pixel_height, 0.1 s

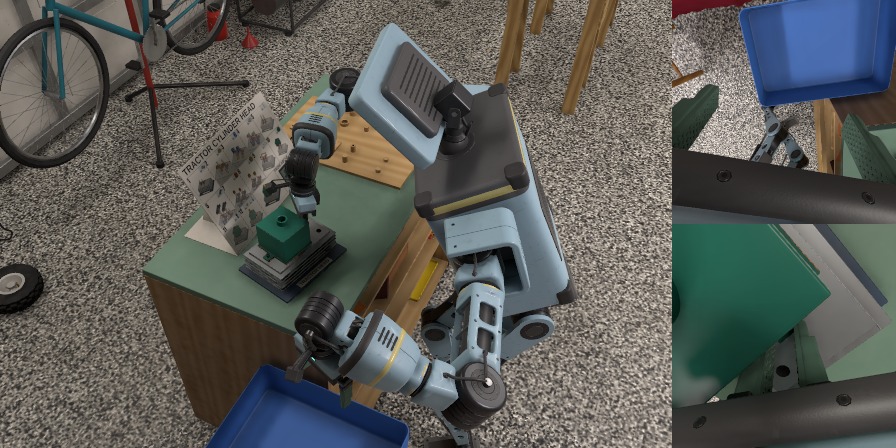R -141 1298 1308, -8 99 -9, -30 6 95, 18. L -62 1142 713, 0 100 0, -66 0 75, 110. Base. Camera 1399, -3 70 71, 100 4 0

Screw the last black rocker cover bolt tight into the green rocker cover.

R301224101504449505506 L324380257 B500500500
